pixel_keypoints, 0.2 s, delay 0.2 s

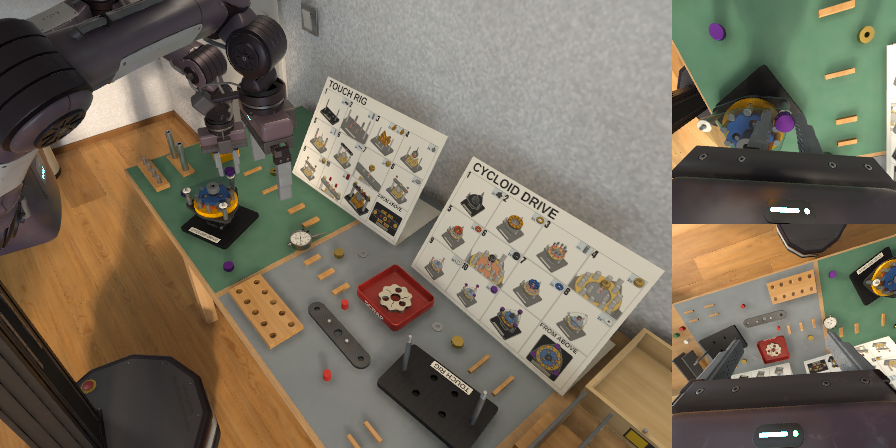R -107 -87 782, 0 73 68, -45 -61 65, 110. L -277 -142 1224, 0 73 68, 95 -21 23, 31. Base. Camera 869, 0 -73 -68

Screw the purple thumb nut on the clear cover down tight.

R427322500449453500421390500 L385357500397409509388426490 B500500500
